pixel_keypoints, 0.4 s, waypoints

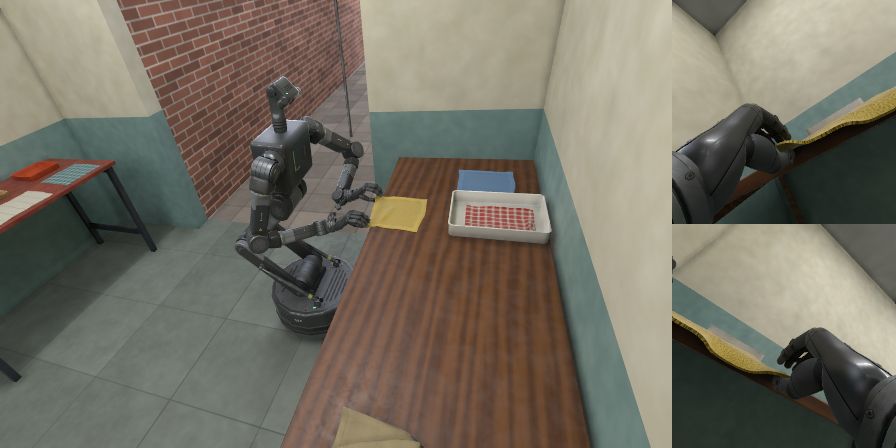R 139 -6 1659, 95 32 -7, 19 -73 -66, 18, tips 15 31 124, 21 63 125, 4 64 125, -12 62 122, -28 64 110. L 214 -133 1818, 91 38 -15, -19 73 66, 15, tips 15 -33 124, 21 -62 125, 4 -63 125, -12 -62 122, -27 -64 109. Base. Camera 986, -13 -80 -58

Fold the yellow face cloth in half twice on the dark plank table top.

R503484502528500499529494504t500504501i500494500m500494500r500495500l500495500 L519447501540462498541457504t501494499i500506499m500505500r500505500l500505500 B500500500
